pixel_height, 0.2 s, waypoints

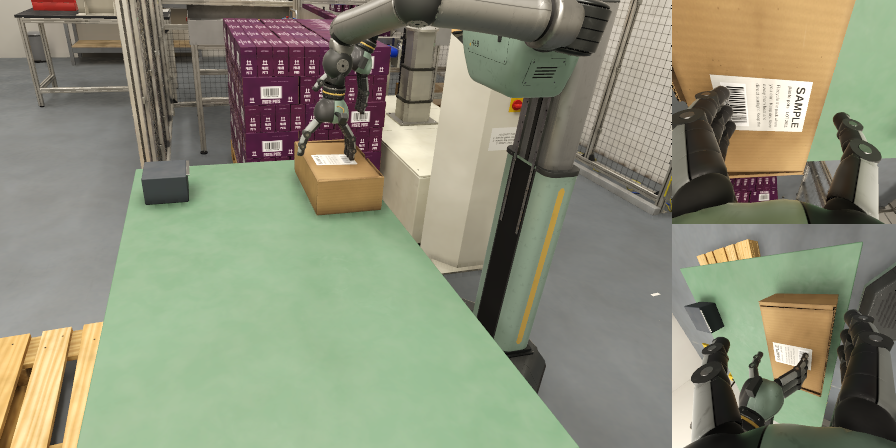R 26 360 1431, -41 90 -12, 87 43 24, 126, tips 0 -75 145, 23 74 147, 0 74 147, -23 74 147. L -8 468 1268, -10 99 -4, -96 -10 -27, 119, tips 0 69 145, 23 -68 146, 0 -68 147, -23 -68 147. Base. Camera 587, 2 48 88, 100 -4 0

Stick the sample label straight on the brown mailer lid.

R339096227500500500499t500500501i500500500m500500500r500500500 L326154109500499499499t500500500i500500500m500500501r500501500 B500500500
